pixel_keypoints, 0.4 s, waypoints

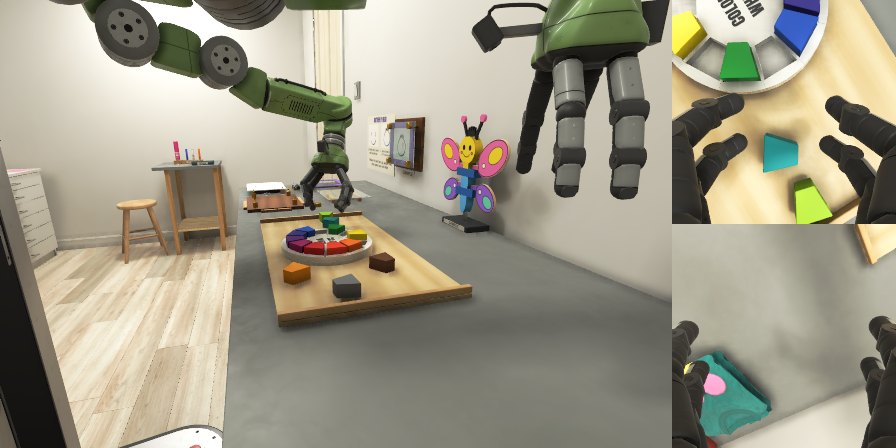R 214 -51 324, 2 96 26, 28 -26 92, 126, tips 18 -74 147, 18 74 147, -18 74 147, -18 -74 147. L -28 -50 865, -12 98 -18, -95 -6 31, 62, tips 18 39 146, 18 -39 147, -18 -39 147, -18 39 147. Base. Camera 258, -2 -96 -27

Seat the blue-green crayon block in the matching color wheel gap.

R747204497756433497704406498i500500500m500500500r500500500 L497407518475472522507475520t500500500i500500500m500501500r500499499 B500500500
